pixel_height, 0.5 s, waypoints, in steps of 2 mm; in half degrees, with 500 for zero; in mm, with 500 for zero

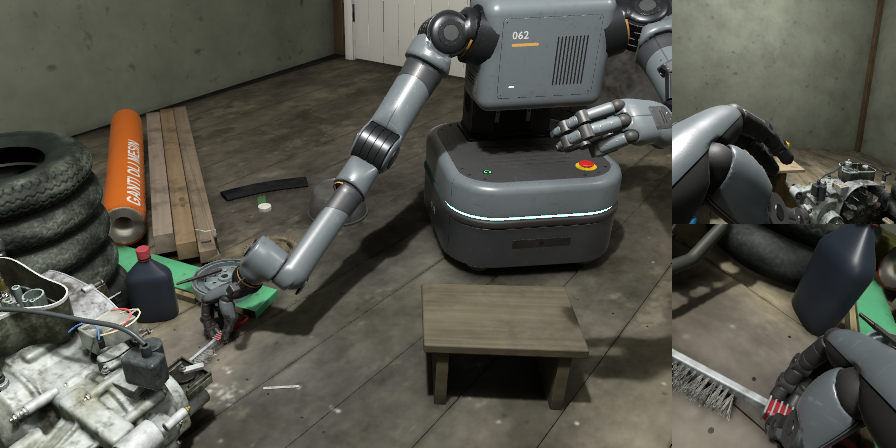R -285 839 1033, -9 97 -23, -84 4 53, 11, tips 17 32 123, 25 60 124, 6 60 124, -13 41 60. L 321 335 820, -82 50 26, 52 48 71, 44, tips 16 -16 124, 26 -77 124, 6 -77 125, -13 -40 67. Camera 859, -2 49 87, 100 4 0

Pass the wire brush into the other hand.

R233313034497498499489t506539480i498480491m500480490r500502496 L568140262t500500500i500500500m500500500r500500500
